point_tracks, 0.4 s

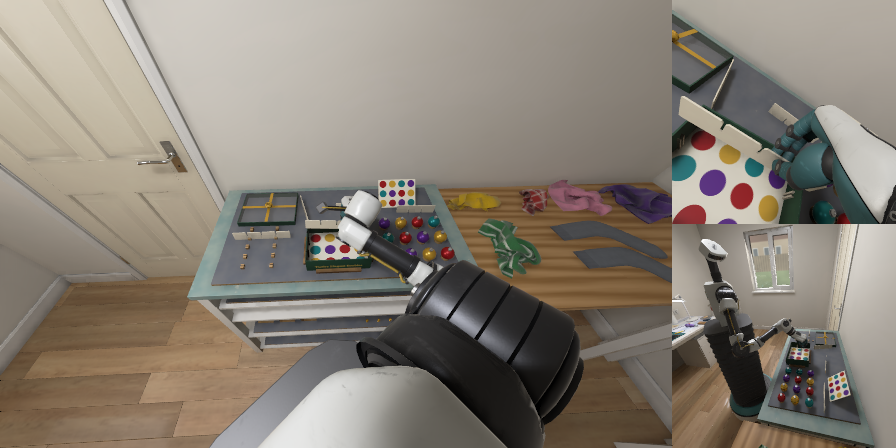R 32 -9 774, -9 59 80, -3 -81 59, 0, tips 15 39 124, 24 52 125, 6 52 125, -10 42 56, -22 42 51. Base. Head -42 49. Camera 717, 0 -66 -75
0: (349.4, 196.2, 0.678)
1: (344.6, 222.7, 0.768)
2: (344.2, 218.0, 0.780)
3: (0.015, 0.039, 0.124)
4: (0.024, 0.052, 0.125)
5: (0.006, 0.052, 0.125)
6: (-0.010, 0.042, 0.056)
7: (-0.022, 0.042, 0.051)
base: (0.000, 0.000, 0.000)
head: (-0.732, 0.851)

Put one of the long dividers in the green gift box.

0: (350.9, 199.5, 0.686)
1: (345.9, 225.4, 0.776)
2: (345.5, 220.7, 0.788)
3: (0.017, 0.053, 0.119)
4: (0.022, 0.045, 0.123)
5: (0.005, 0.044, 0.121)
6: (-0.011, 0.042, 0.057)
